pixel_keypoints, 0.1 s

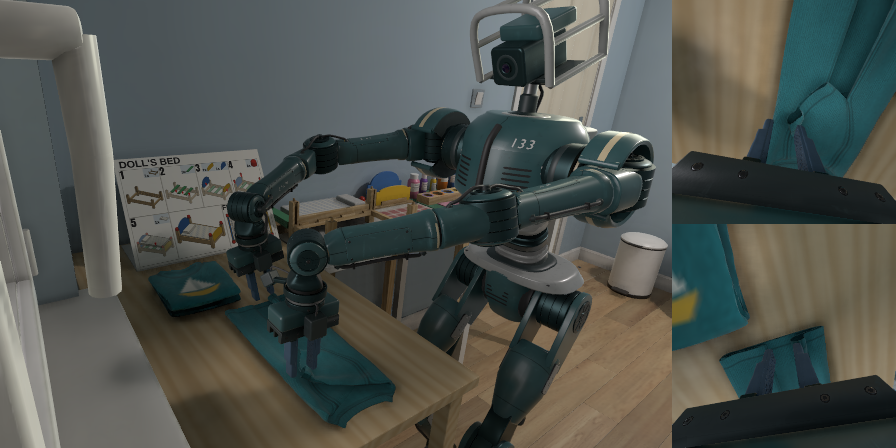R -165 151 977, 9 89 44, 80 -33 50, 26. L -58 240 738, -7 94 33, 80 -15 58, 30. Base. Camera 1312, 5 -94 -35

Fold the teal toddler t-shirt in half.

R419516496415593490434582492 L469598497476685495451699494 B500500500
